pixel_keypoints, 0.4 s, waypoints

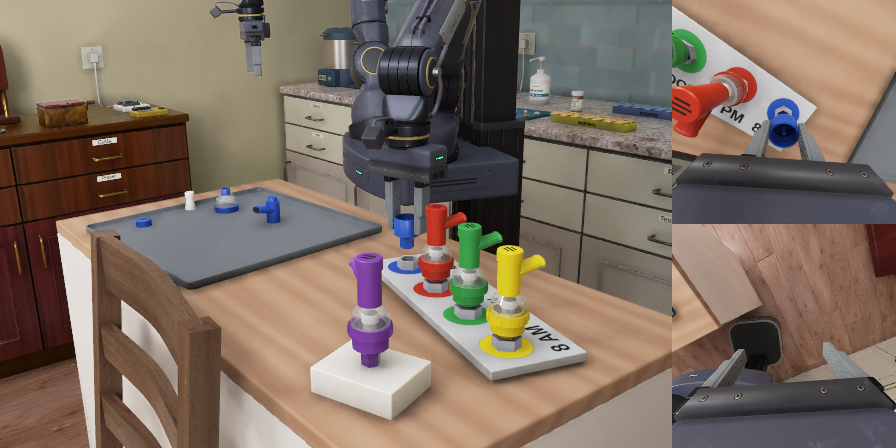R -210 -398 1890, 3 95 30, -25 -29 93, 110. L 107 -2 1103, 3 95 30, -74 -18 65, 38. Base. Camera 421, -3 -95 -30

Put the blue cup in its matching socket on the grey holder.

R415196500421272500414265500 L571389502557501501585510503
